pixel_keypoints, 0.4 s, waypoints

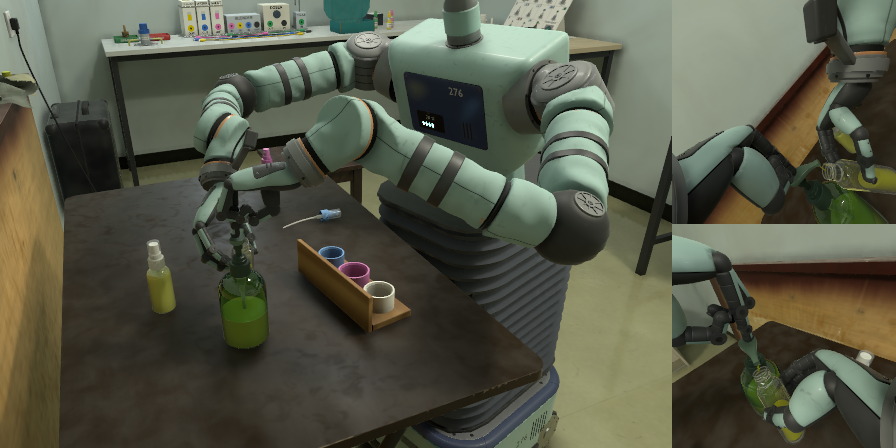R -140 46 796, 60 80 -7, -73 51 -46, 25, tips 12 19 105, 18 56 106, 4 57 106. L -130 10 722, -33 87 37, 93 23 30, 0, tips 18 -37 68, 14 -40 105, 5 -37 63. Base. Camera 1235, -1 -90 -44

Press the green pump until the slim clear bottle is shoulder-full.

R355449500411539496394555504t503530489i499480493m500489496 L425401509408527508393522508t500499500i500500501m500500500 B500500500
